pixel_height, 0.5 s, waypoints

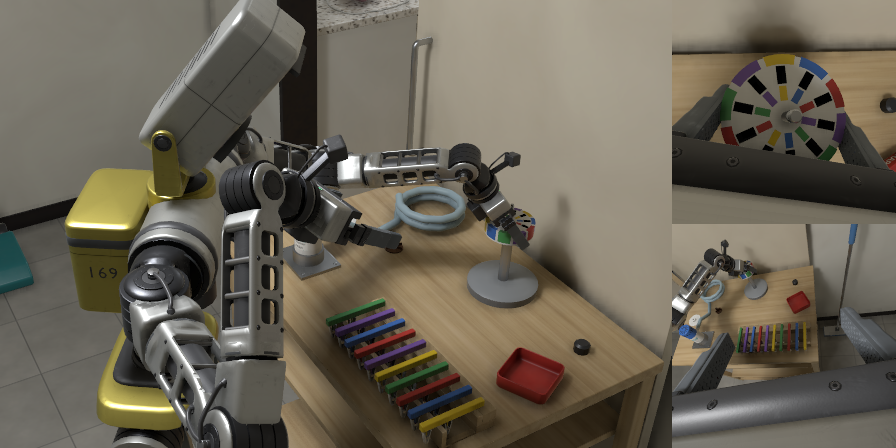R 38 690 1050, 63 55 55, 64 5 -77, 110. L 369 1087 1619, 55 82 15, 26 0 -97, 100. Base. Camera 1236, 0 55 83, 100 -1 0

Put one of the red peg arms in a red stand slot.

R360217546 L512221165500500499490
